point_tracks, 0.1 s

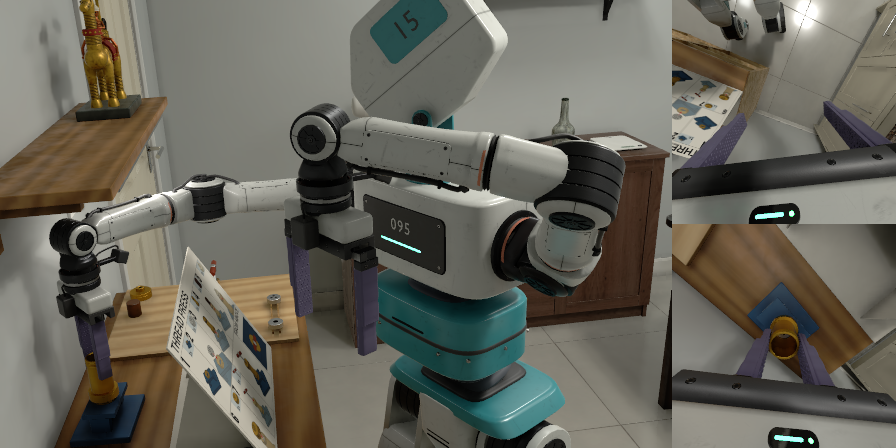R -443 266 1321, 5 94 35, 68 22 -70, 42. L -3 132 939, 6 93 35, 60 25 -76, 128. Base. Camera 810, -6 -94 -35
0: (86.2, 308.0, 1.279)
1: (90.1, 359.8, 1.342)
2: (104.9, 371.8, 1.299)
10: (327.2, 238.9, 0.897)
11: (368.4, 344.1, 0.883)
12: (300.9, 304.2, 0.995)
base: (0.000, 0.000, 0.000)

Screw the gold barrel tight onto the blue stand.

0: (87.9, 307.8, 1.279)
1: (99.7, 358.4, 1.345)
2: (98.2, 372.7, 1.297)
10: (328.0, 238.5, 0.897)
11: (369.0, 343.7, 0.883)
12: (301.5, 303.9, 0.995)
